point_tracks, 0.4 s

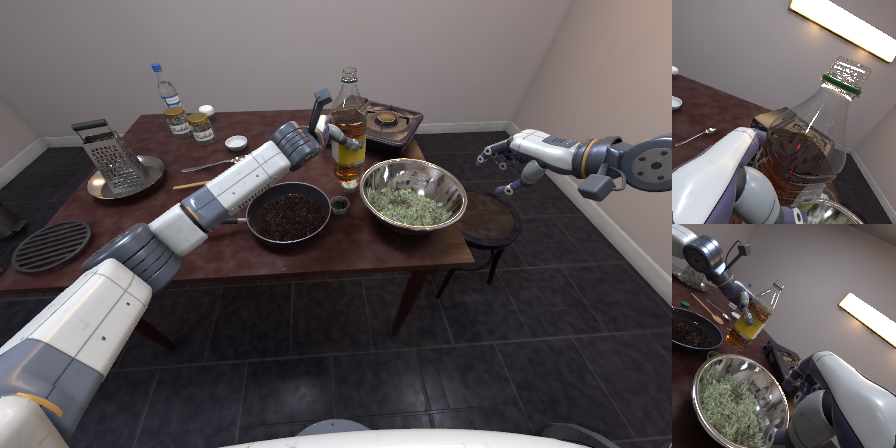R 312 -97 532, -24 34 91, -51 -84 18, 33, tips 15 14 124, 15 79 125, 6 44 74, -10 40 66, -21 39 60. L 36 -224 678, 79 4 61, 41 71 -57, 68, tips 15 -6 125, 20 -89 126, 3 -89 126, -14 -89 122, -28 -90 109. Base. Camera 609, 0 -66 -75
0: (549.1, 137.0, 0.423)
1: (499.1, 185.5, 0.528)
2: (483.0, 164.3, 0.537)
3: (0.015, 0.014, 0.124)
4: (0.015, 0.079, 0.125)
5: (0.006, 0.044, 0.074)
6: (-0.010, 0.040, 0.066)
7: (-0.021, 0.039, 0.060)
10: (309.3, 122.7, 0.605)
11: (357.2, 144.6, 0.653)
12: (341.9, 126.7, 0.704)
13: (0.015, -0.006, 0.125)
14: (0.020, -0.089, 0.126)
15: (0.003, -0.089, 0.126)
16: (-0.014, -0.089, 0.122)
17: (-0.028, -0.090, 0.109)
base: (0.000, 0.000, 0.000)

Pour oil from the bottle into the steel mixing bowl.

0: (549.7, 137.1, 0.421)
1: (499.4, 185.7, 0.526)
2: (483.3, 164.3, 0.536)
7: (-0.021, 0.039, 0.059)
10: (321.1, 119.6, 0.592)
11: (359.1, 147.1, 0.668)
12: (346.7, 128.0, 0.699)
13: (0.021, -0.058, 0.111)
14: (0.020, -0.069, 0.125)
15: (0.004, -0.074, 0.124)
16: (-0.013, -0.082, 0.122)
